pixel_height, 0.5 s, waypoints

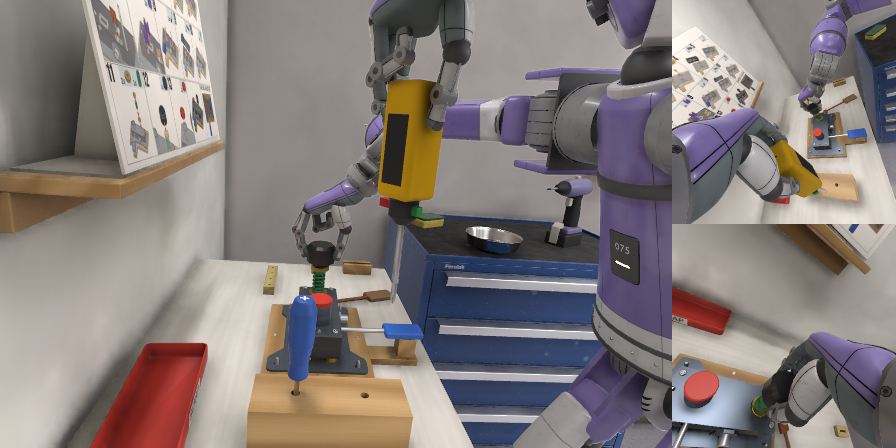R -6 248 718, -1 100 0, -97 -1 24, 42, tips 14 17 124, 23 74 126, 5 75 125, -10 43 56. L 72 -4 400, 1 100 -2, 56 -2 -83, 35, tips 15 -20 124, 24 -70 125, 6 -70 125, -10 -43 56. Base. Camera 403, 2 26 96, 100 -9 0

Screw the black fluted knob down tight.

R321249156501477499485t504508499i499496499m500496499r500500500 L413111409500500500485t505455482i497524492m499521491r500501500 B500500500
